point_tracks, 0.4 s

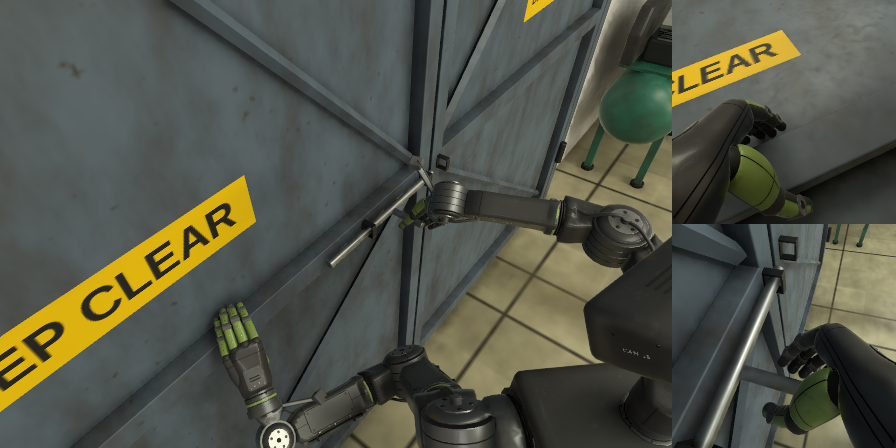R 180 -11 1120, -51 43 74, 66 -36 66, 44, tips 15 17 125, 21 76 125, 4 76 125, -13 77 122, -27 79 109. L -187 202 930, -41 -54 74, 9 78 62, 83, tips 15 2 124, 21 -96 126, 4 -96 125, -12 -100 121, -28 -96 106. Camera 1835, -7 -71 -70
0: (443.9, 194.5, 1.031)
1: (402.3, 223.1, 1.099)
2: (416.9, 213.8, 1.141)
3: (0.015, 0.017, 0.125)
4: (0.021, 0.076, 0.125)
5: (0.004, 0.076, 0.125)
6: (-0.013, 0.077, 0.122)
7: (-0.027, 0.079, 0.109)
10: (259.2, 369.7, 0.842)
11: (247.2, 339.5, 0.962)
12: (236.0, 306.5, 0.898)
13: (0.015, 0.002, 0.124)
14: (0.021, -0.096, 0.126)
15: (0.004, -0.096, 0.125)
16: (-0.012, -0.100, 0.121)
17: (-0.028, -0.096, 0.106)

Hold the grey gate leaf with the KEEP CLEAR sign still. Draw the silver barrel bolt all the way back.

0: (462.7, 184.5, 0.984)
1: (418.2, 215.1, 1.052)
2: (432.8, 205.7, 1.095)
3: (0.015, 0.017, 0.124)
10: (278.9, 386.9, 0.815)
11: (264.2, 353.8, 0.935)
12: (253.8, 320.6, 0.872)
13: (0.015, 0.003, 0.124)
14: (0.021, -0.095, 0.126)
15: (0.004, -0.096, 0.126)
16: (-0.013, -0.097, 0.122)
17: (-0.028, -0.097, 0.106)
